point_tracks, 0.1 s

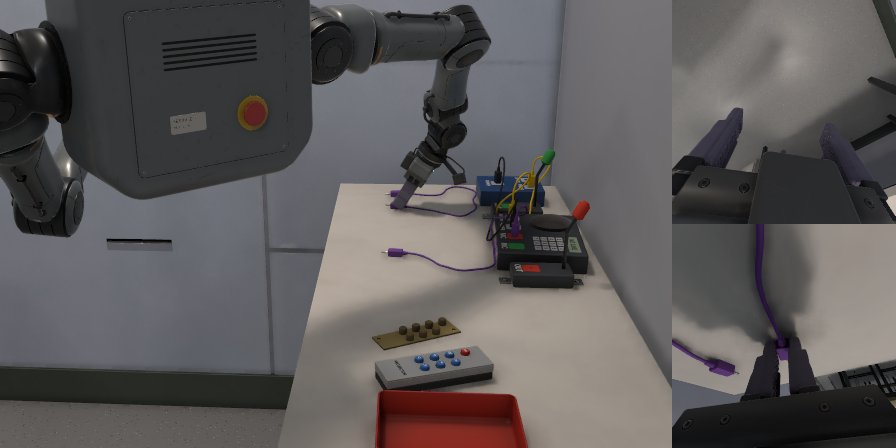R 153 -53 1914, -46 76 45, -31 33 -89, 15. L -476 -62 1667, 1 94 35, 81 -21 55, 94. Base. Camera 1416, -1 -94 -35
0: (426.1, 159.7, 1.860)
1: (401.6, 198.1, 1.929)
2: (398.1, 202.6, 1.899)
10: (96.5, 136.0, 1.625)
11: (129.5, 187.7, 1.698)
12: (75.9, 198.4, 1.636)
base: (0.000, 0.000, 0.000)

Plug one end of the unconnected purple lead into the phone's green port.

0: (426.6, 156.8, 1.855)
1: (402.1, 195.9, 1.922)
2: (399.4, 199.7, 1.897)
